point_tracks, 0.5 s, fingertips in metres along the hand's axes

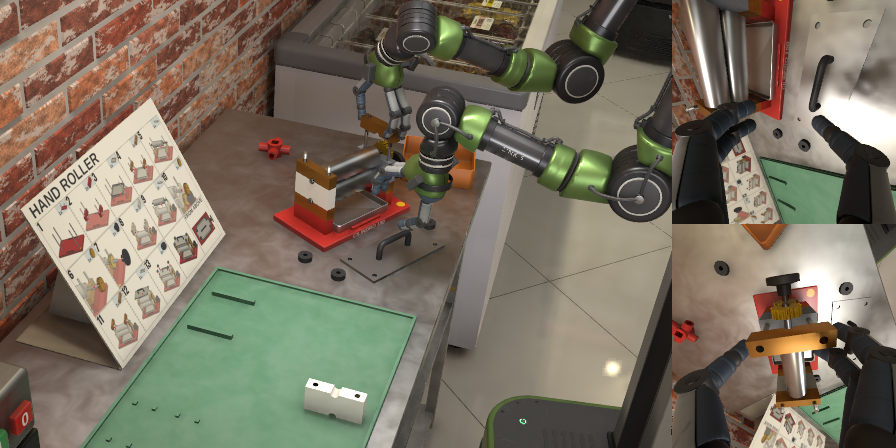R 83 -203 1870, -8 84 54, 66 45 -60, 76, tips 0 -44 145, 12 58 146, -12 40 147. L 105 -35 1730, -48 41 78, 51 85 -13, 62, tips 0 40 145, 12 -39 147, -12 -39 146. Base. Camera 1859, 7 -84 -54
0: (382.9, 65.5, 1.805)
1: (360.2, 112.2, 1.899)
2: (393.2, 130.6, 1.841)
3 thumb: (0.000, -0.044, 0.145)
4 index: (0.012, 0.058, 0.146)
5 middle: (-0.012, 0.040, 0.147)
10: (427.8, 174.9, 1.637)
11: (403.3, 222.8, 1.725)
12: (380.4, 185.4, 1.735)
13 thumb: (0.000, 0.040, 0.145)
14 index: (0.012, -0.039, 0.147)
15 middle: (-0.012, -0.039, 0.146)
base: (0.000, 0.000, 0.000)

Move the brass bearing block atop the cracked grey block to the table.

0: (427.0, 79.9, 1.814)
1: (407.0, 126.7, 1.906)
2: (432.1, 143.5, 1.851)
3 thumb: (0.000, -0.020, 0.141)
4 index: (0.012, 0.029, 0.145)
5 middle: (-0.012, 0.038, 0.147)
10: (428.0, 175.0, 1.637)
11: (403.5, 222.9, 1.724)
12: (380.5, 185.4, 1.735)
15 middle: (-0.012, -0.038, 0.146)
